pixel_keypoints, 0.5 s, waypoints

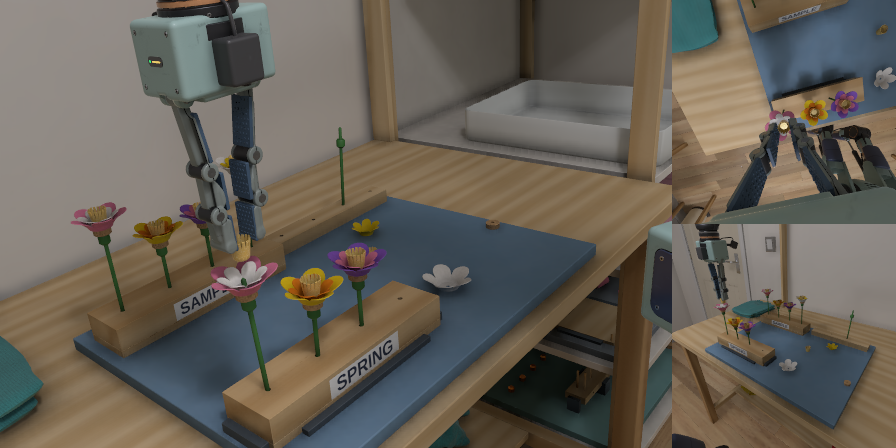R -90 -2 617, 10 91 40, 68 -36 64, 20. Base. Camera 470, -10 -91 -40

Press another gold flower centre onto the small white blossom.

R377327495385535498416513493 B500500500
